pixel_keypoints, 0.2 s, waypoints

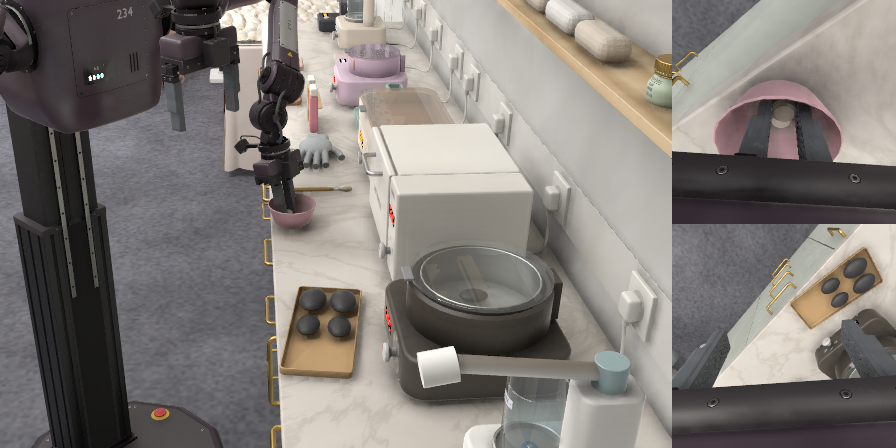R -192 -165 1286, 3 90 44, 62 -36 70, 99. L -107 -33 1893, 17 93 33, 57 -37 73, 21. Camera 865, 1 -89 -45

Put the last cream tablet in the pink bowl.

R364255511360388516398359499 L440396498458467501443481496
